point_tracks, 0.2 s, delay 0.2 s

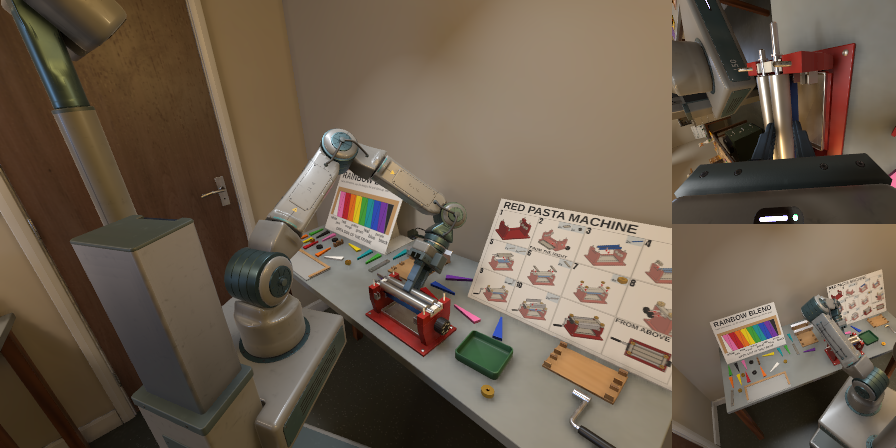R 201 172 810, -49 87 -10, 64 44 63, 24. Base. Camera 1371, -13 -92 -38
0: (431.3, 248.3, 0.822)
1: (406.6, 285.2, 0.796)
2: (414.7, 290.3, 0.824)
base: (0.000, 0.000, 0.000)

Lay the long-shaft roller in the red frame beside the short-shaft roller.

0: (431.3, 248.6, 0.823)
1: (405.2, 284.7, 0.792)
2: (416.0, 291.4, 0.829)
